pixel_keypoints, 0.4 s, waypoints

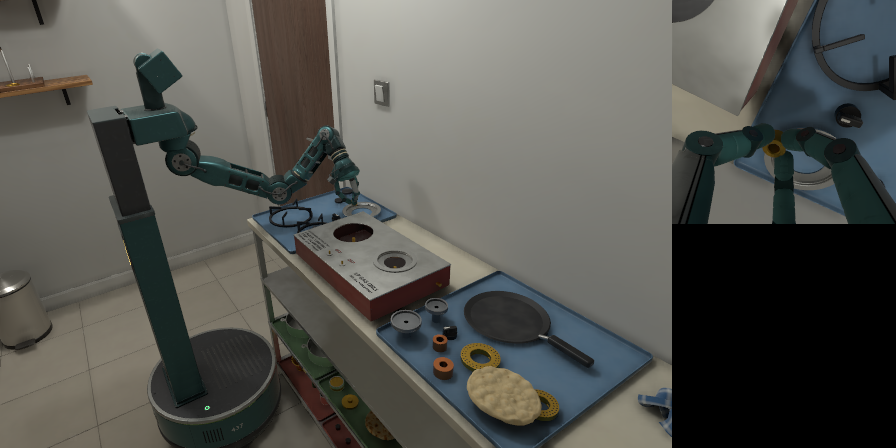R 55 -86 1635, 21 87 45, -48 -31 82, 12, tips 0 -19 151, 5 3 152, -16 9 152. Base. Camera 789, -7 -89 -46

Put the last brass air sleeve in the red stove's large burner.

R506440404513493405512489402t500508496i494497496m512494494 B500500500
